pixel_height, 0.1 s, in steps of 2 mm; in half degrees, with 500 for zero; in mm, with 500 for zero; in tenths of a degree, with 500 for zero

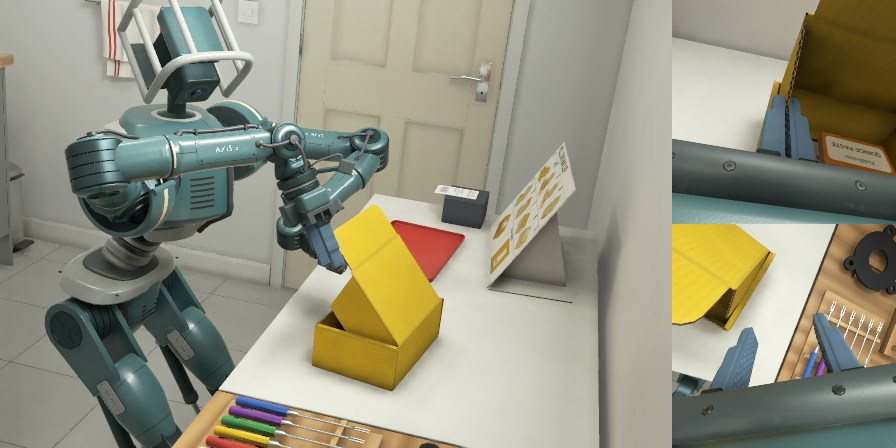R 42 568 1350, 45 87 -18, 31 -34 -89, 55. L 157 684 1606, 91 13 -38, -38 -2 -92, 2. Base. Camera 1609, 3 35 94, 100 -9 0

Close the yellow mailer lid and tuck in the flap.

R342245532489474513500 L384266462502498500498
